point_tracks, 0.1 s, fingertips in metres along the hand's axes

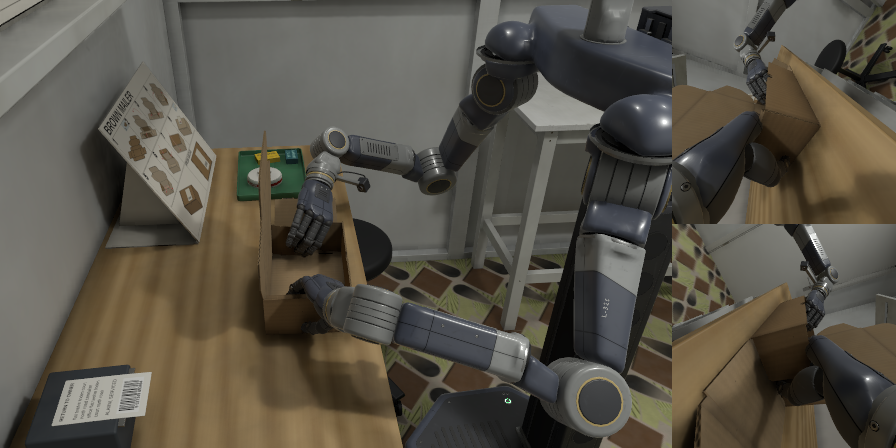R -70 52 1165, -48 87 13, 27 29 -92, 2, tips 10 38 124, 22 55 122, 4 54 120, -13 52 117, -28 82 109. L -46 168 973, -51 60 61, 2 72 -70, 4, tips 11 -40 120, 21 -57 123, 4 -59 123, -12 -61 121, -29 -65 109. Base. Camera 678, 0 -85 -53
0: (328.8, 196.7, 1.149)
1: (299.3, 247.0, 1.175)
2: (301.6, 250.6, 1.155)
3 thumb: (0.010, 0.038, 0.124)
4 index: (0.022, 0.055, 0.122)
5 middle: (0.004, 0.054, 0.120)
6 ring: (-0.013, 0.052, 0.117)
7 little: (-0.028, 0.082, 0.109)
10: (344.8, 284.3, 0.899)
11: (307.3, 328.7, 0.964)
12: (307.6, 316.9, 0.981)
13 thumb: (0.011, -0.040, 0.120)
14 index: (0.021, -0.057, 0.123)
15 middle: (0.004, -0.059, 0.123)
16 ring: (-0.012, -0.061, 0.121)
17 little: (-0.029, -0.065, 0.109)
base: (0.000, 0.000, 0.000)

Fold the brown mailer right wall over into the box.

0: (332.1, 192.6, 1.142)
1: (301.9, 242.7, 1.169)
2: (303.8, 246.0, 1.151)
3 thumb: (0.011, 0.040, 0.123)
4 index: (0.022, 0.054, 0.121)
5 middle: (0.004, 0.053, 0.119)
6 ring: (-0.013, 0.051, 0.117)
7 little: (-0.027, 0.083, 0.109)
10: (342.1, 293.9, 0.915)
11: (305.2, 336.4, 0.980)
12: (305.6, 326.7, 0.995)
13 thumb: (0.018, -0.056, 0.115)
14 index: (0.021, -0.049, 0.120)
15 middle: (0.004, -0.056, 0.122)
16 ring: (-0.012, -0.059, 0.120)
17 little: (-0.028, -0.061, 0.109)
